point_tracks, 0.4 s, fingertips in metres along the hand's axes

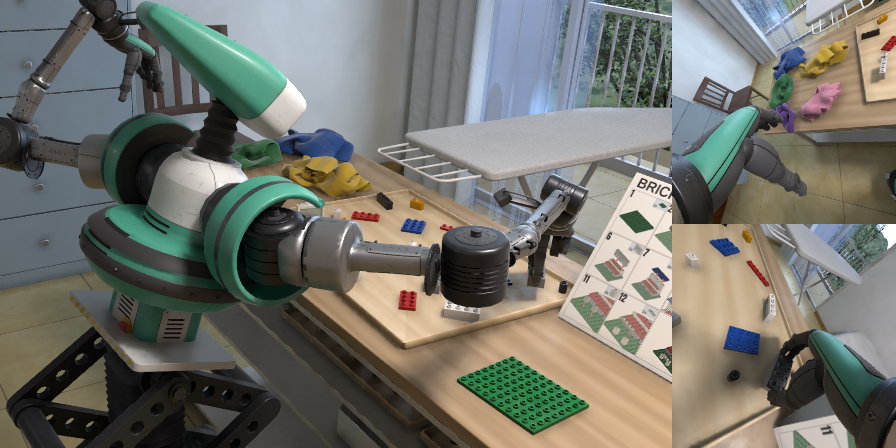R 386 88 1539, -6 92 39, 22 -37 90, 59, tips 15 10 124, 23 83 125, 6 83 125, -10 42 56, -22 42 51. L -420 -286 1730, -7 92 38, -46 31 -83, 96, tips 15 12 123, 21 -106 124, 4 -106 125, -13 -107 122, -28 -104 102. Base. Camera 719, 5 -92 -39
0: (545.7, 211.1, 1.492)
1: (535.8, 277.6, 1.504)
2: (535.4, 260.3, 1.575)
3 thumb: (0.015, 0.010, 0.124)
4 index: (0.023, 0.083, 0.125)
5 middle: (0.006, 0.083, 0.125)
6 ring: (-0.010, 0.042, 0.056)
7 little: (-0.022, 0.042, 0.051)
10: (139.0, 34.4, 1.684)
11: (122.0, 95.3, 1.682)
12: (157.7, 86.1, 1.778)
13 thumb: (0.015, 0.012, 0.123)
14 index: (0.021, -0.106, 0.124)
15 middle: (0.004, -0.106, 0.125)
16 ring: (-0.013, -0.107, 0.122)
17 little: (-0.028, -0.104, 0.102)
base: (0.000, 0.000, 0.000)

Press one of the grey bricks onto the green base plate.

0: (543.2, 209.1, 1.441)
1: (531.2, 275.9, 1.460)
2: (534.4, 262.0, 1.516)
3 thumb: (0.015, 0.027, 0.123)
4 index: (0.023, 0.074, 0.125)
5 middle: (0.006, 0.073, 0.123)
6 ring: (-0.010, 0.042, 0.057)
10: (138.9, 34.3, 1.684)
11: (121.9, 95.2, 1.681)
12: (157.7, 86.1, 1.778)
